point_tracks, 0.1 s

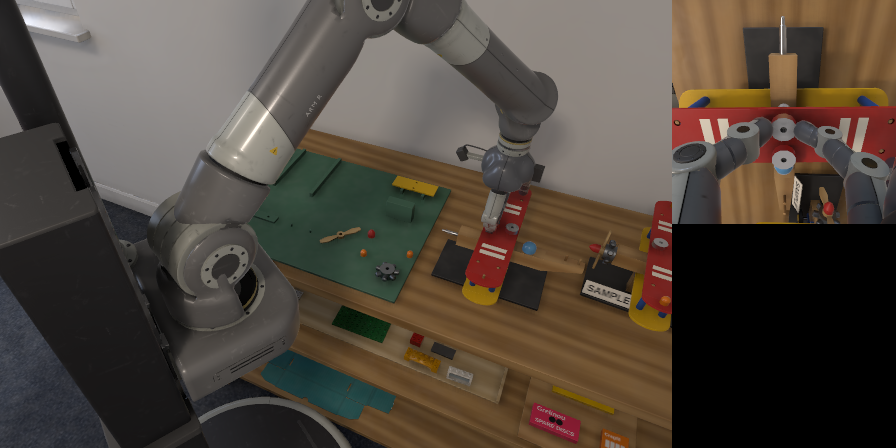R 337 -14 1058, 2 74 67, 50 -59 64, 20, tips 0 -23 175, 30 114 166, 0 20 178, -30 115 165. Base. Camera 1636, -2 -74 -67
0: (505.6, 170.8, 0.977)
1: (491.0, 222.1, 1.045)
2: (496.5, 211.2, 1.070)
3: (0.000, -0.023, 0.175)
4: (0.030, 0.114, 0.166)
5: (0.000, 0.020, 0.178)
6: (-0.030, 0.115, 0.165)
base: (0.000, 0.000, 0.000)

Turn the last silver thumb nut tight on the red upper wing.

0: (505.5, 170.7, 0.977)
1: (489.8, 218.9, 1.053)
2: (497.6, 214.2, 1.063)
3: (0.000, -0.014, 0.172)
4: (0.030, 0.106, 0.171)
5: (0.000, 0.006, 0.172)
6: (-0.030, 0.107, 0.170)
